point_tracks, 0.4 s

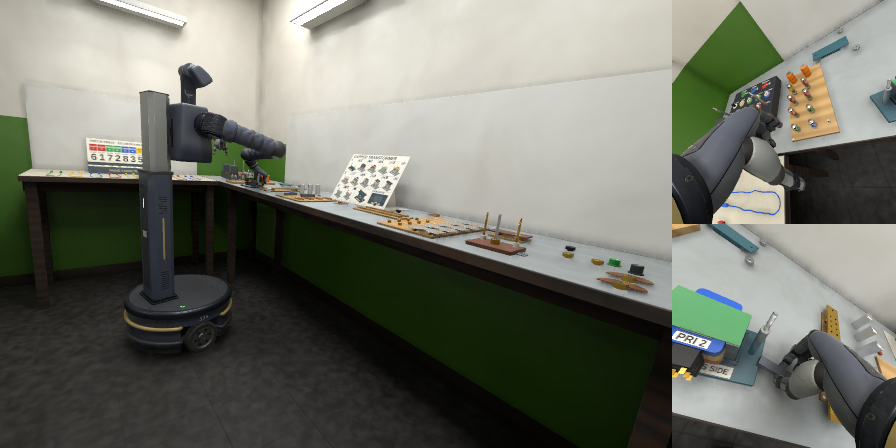R -495 -245 1996, -17 95 28, 84 -2 55, 1, tips 15 35 124, 16 58 125, 6 44 69, -10 40 61, -21 40 55. L -810 -497 2164, -8 98 19, -52 12 -84, 62, tips 15 5 125, 15 -99 126, 6 -44 74, -10 -40 66, -21 -39 60. Base. Camera 1025, 8 -98 -19
0: (260.4, 166.7, 1.962)
1: (257.0, 185.1, 1.990)
2: (260.1, 185.3, 2.002)
3: (0.015, 0.035, 0.124)
4: (0.016, 0.058, 0.125)
5: (0.006, 0.044, 0.069)
6: (-0.010, 0.040, 0.061)
7: (-0.021, 0.040, 0.055)
10: (219.6, 134.6, 2.141)
11: (214.6, 151.8, 2.129)
12: (224.3, 152.7, 2.199)
13: (0.015, 0.005, 0.125)
14: (0.015, -0.099, 0.126)
15: (0.006, -0.044, 0.074)
16: (-0.010, -0.040, 0.066)
17: (-0.021, -0.039, 0.060)
base: (0.000, 0.000, 0.000)

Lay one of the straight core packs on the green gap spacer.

0: (260.4, 165.6, 1.961)
1: (257.1, 184.0, 1.989)
2: (260.1, 184.2, 2.000)
3: (0.017, 0.052, 0.118)
4: (0.019, 0.042, 0.119)
5: (0.006, 0.044, 0.064)
6: (-0.010, 0.041, 0.057)
7: (-0.021, 0.041, 0.052)
10: (219.6, 134.6, 2.141)
11: (214.6, 151.8, 2.130)
12: (224.3, 152.6, 2.198)
14: (0.015, -0.099, 0.125)
